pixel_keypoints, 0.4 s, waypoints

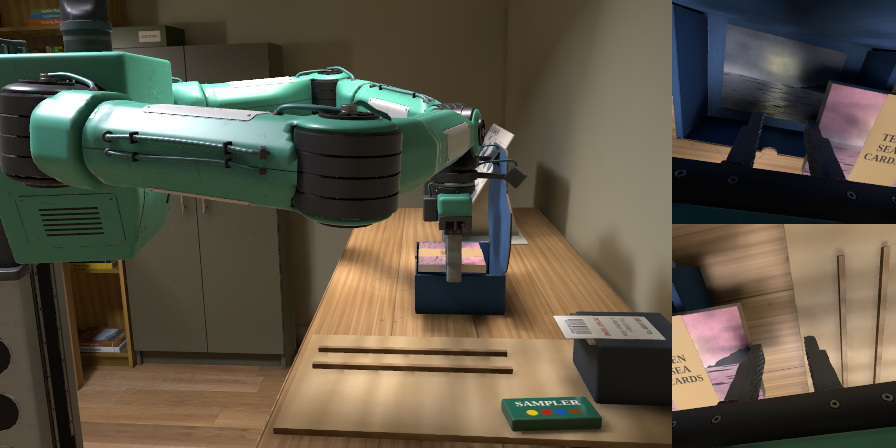R 179 69 973, 3 98 20, -13 21 -97, 41. L 207 25 1173, 4 97 23, -12 23 -97, 42. Base. Camera 392, -3 -98 -21

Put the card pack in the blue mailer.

R610430608608527606610541609 L606409584608503581606493581 B500500500
